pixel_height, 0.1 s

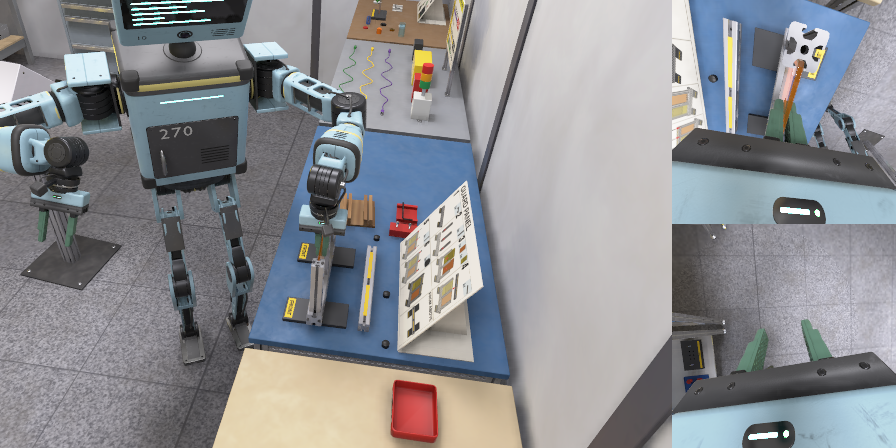R -610 814 906, -18 88 -44, -98 -21 -2, 48. L 18 853 953, 0 100 -1, -99 0 11, 5. Base. Camera 1043, 4 63 78, 100 -6 0

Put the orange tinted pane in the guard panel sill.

R055237229500500500500 L321249189500500500526 B500500500
